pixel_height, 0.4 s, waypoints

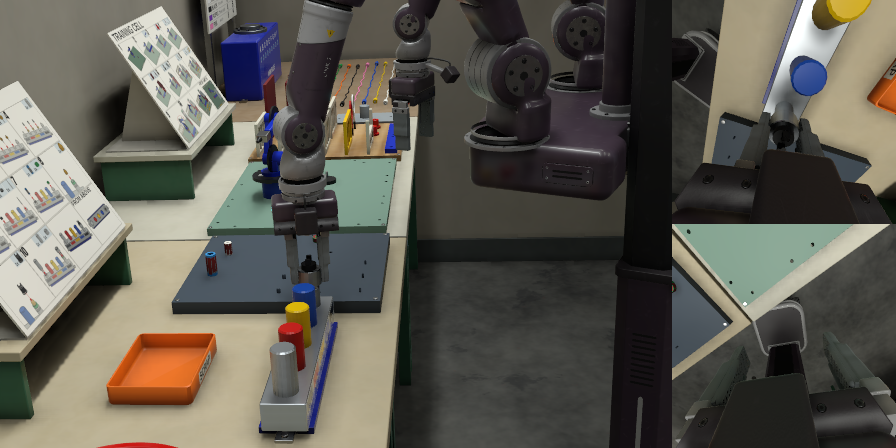R 127 493 1788, 0 100 0, 51 0 86, 94. L -73 566 1315, 0 100 0, -100 0 -9, 34. Base. Camera 648, -2 35 94, 100 6 0

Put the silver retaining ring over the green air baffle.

R414136155500500500500 L308272081501598501466 B501500500
